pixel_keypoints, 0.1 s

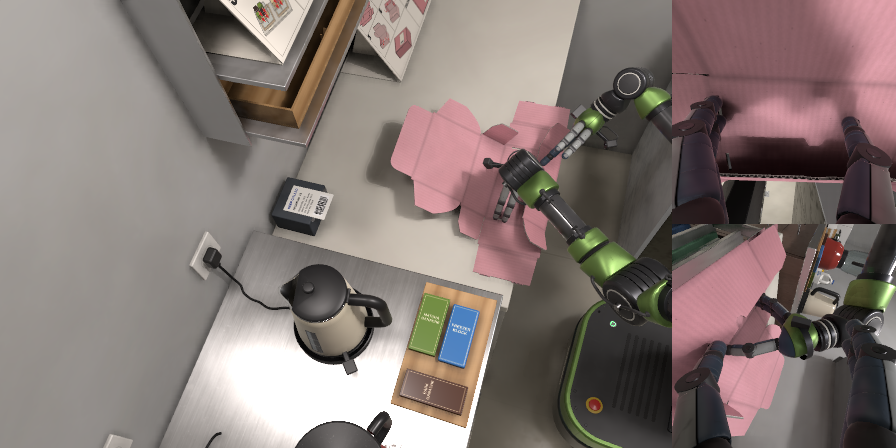R 529 -165 1428, -72 69 0, -6 -6 -100, 126, tips 0 -75 145, 12 74 147, -12 74 147. L 444 -81 1514, 6 42 90, 38 -85 37, 126, tips 0 75 145, 12 -74 147, -12 -73 147. Base. Camera 1386, -16 -44 -88

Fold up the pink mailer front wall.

R750346504706405505724389505t500477486i500500500m500500500 L681422507679423506663493506t500497501m500493498 B500500500
